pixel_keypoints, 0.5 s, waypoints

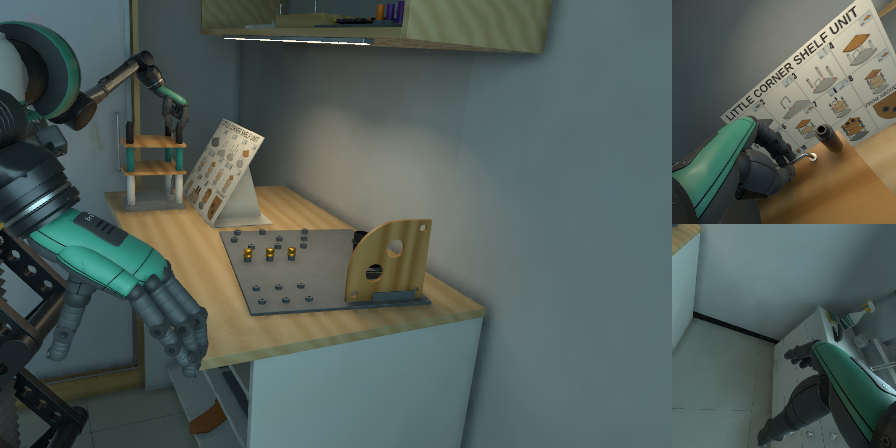R -189 113 500, -8 95 29, 99 5 12, 96, tips 15 -12 123, 21 106 124, 4 106 125, -13 107 122, -28 104 102. L -511 -303 1760, -10 96 27, -89 3 -46, 2, tips 15 -37 124, 24 -53 125, 6 -53 125, -10 -43 56, -22 -42 51. Base. Camera 1303, 8 -95 -29

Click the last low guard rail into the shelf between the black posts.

R288496500 L340297499334354498345355501t500504500i500494500m500494500r500500501l500500500 B500500500
